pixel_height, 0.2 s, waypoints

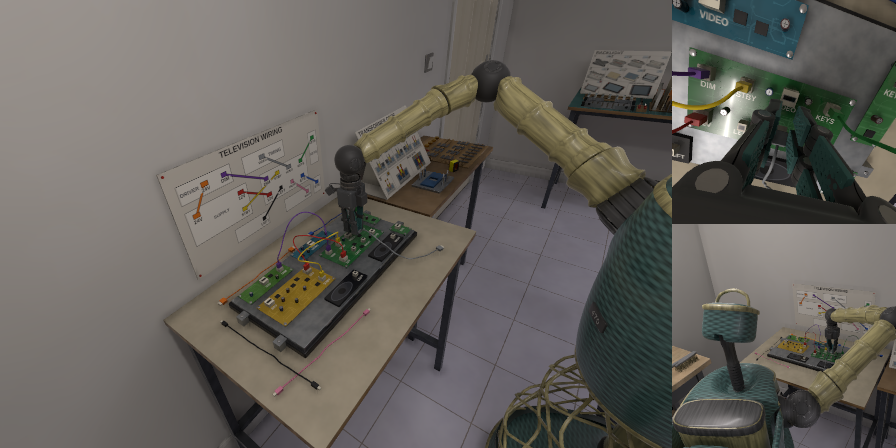R 14 629 925, 1 100 -1, 60 0 80, 17. Base. Camera 718, -4 55 83, 100 7 0

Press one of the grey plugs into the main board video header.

R349227076500500500497 B500500500
